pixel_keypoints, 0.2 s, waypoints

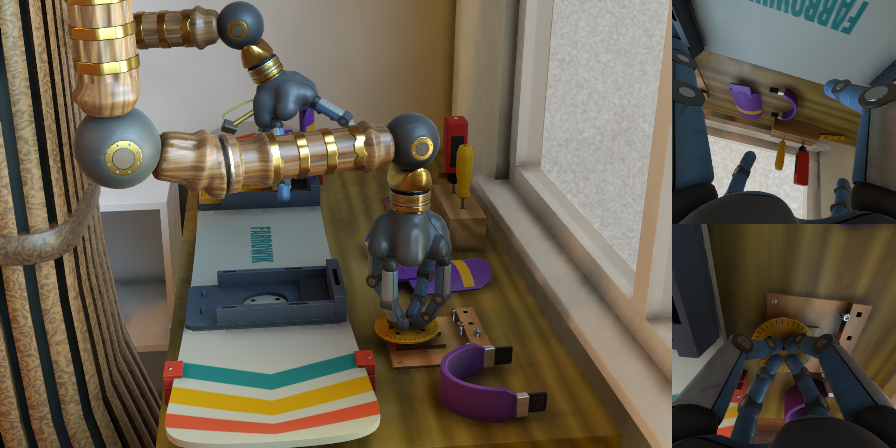R 111 142 1472, 1 93 38, 84 20 -51, 13, tips 0 -16 178, 16 -1 177, -1 16 177, -18 0 178. L -31 -113 1733, 48 81 34, -80 24 55, 148, tips 0 85 179, 143 0 160, 0 -83 179, -146 0 158. Base. Camera 743, -1 -92 -38

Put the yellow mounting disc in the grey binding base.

R572525499565629497576634501t500509495i487503493m501485492r515497492 L450323500448424500518388501t500498500i504500497m500501500r500500499 B500499500
